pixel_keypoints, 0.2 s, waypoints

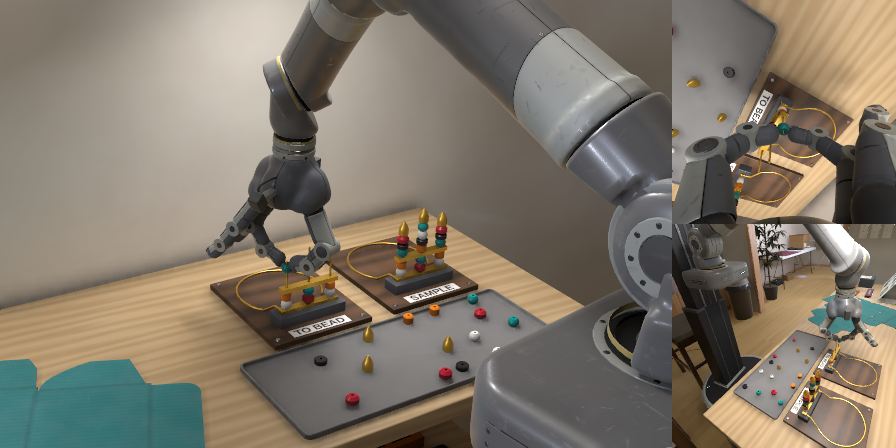R -72 60 1471, -7 89 44, -85 -29 44, 10, tips 0 -18 158, 30 110 169, 0 15 160, -30 112 167. Camera 782, 3 -91 -42

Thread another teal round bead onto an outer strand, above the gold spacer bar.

R455468505456580507445574504t500501499i500505495m500497499r500504497
